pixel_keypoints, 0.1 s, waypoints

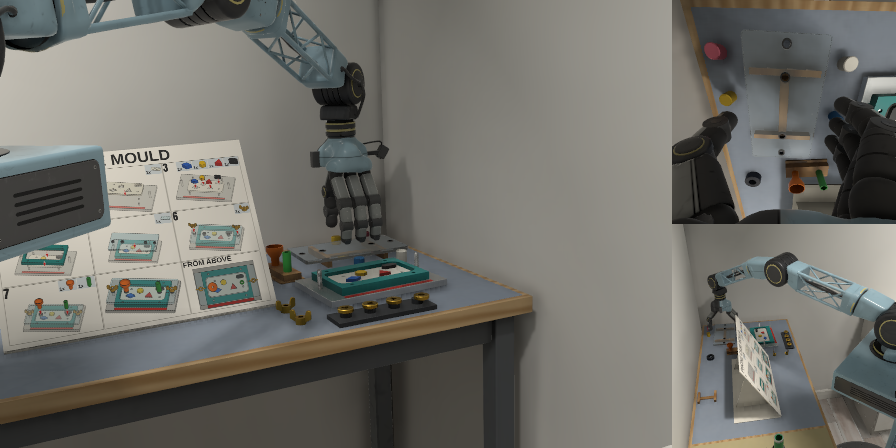R 19 -1 1567, 5 98 20, 37 17 -91, 128, tips 0 -77 176, 30 75 179, 0 74 178, -30 74 178. Camera 1198, -5 -98 -21

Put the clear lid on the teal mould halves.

R504422501494500503523521500t500499500i500500500m500500500r500500500
